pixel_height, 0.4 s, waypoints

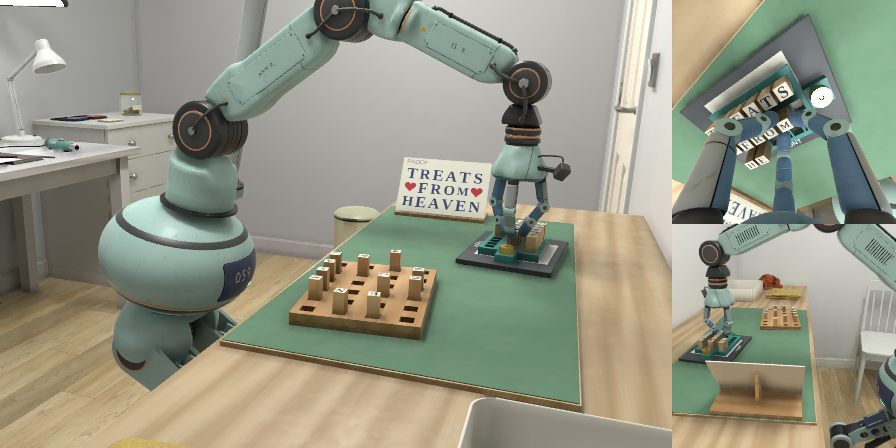R 321 279 1107, 0 100 0, -100 0 -3, 16, tips 0 -16 146, 14 8 147, -15 8 146. Base. Camera 345, 1 24 97, 100 -3 0

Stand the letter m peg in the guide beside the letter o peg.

R513228066500500500503t500497500i502502500m498501500
